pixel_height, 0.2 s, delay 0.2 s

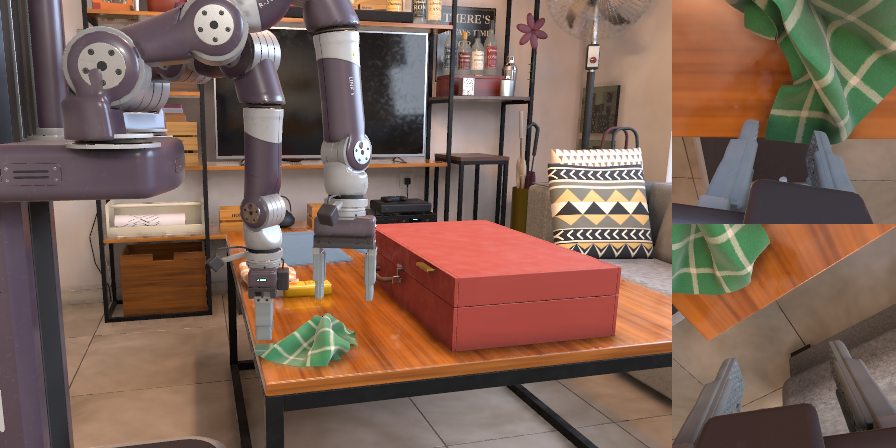R 15 274 885, -1 100 -8, 99 0 -13, 70. L -132 384 1007, -1 100 1, 6 1 -100, 41. Base. Camera 423, 0 18 98, 100 0 0

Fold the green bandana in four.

R343290149 L263337023500501499500 B500500500
